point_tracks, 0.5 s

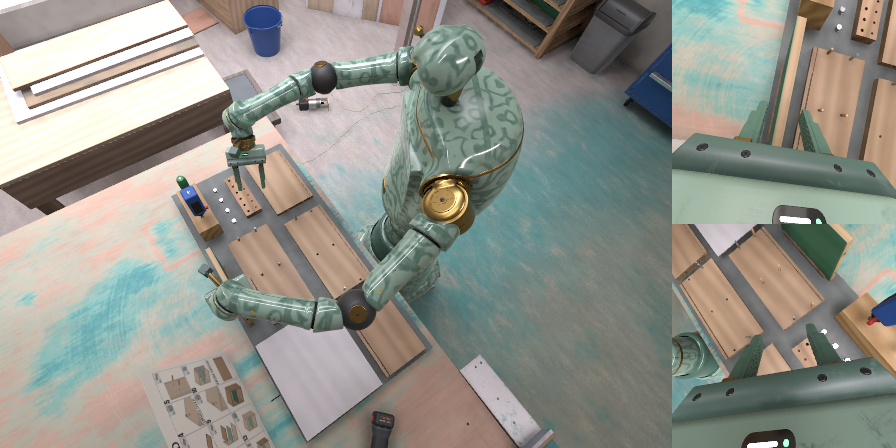R -262 -120 1134, 5 87 48, -99 11 -9, 60. L -306 178 1034, -31 2 95, 83 -48 28, 45. Base. Camera 1183, 4 -45 -89
0: (243.9, 146.5, 1.076)
1: (263.6, 182.9, 1.138)
2: (237.5, 185.5, 1.131)
10: (228.1, 292.9, 0.919)
11: (237.2, 279.9, 1.043)
12: (216.3, 292.0, 1.025)
base: (0.000, 0.000, 0.000)

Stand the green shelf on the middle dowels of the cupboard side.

0: (243.8, 146.6, 1.077)
1: (263.6, 182.9, 1.138)
2: (237.5, 185.6, 1.131)
10: (227.4, 290.1, 0.970)
11: (236.0, 277.7, 1.093)
12: (216.2, 289.4, 1.076)
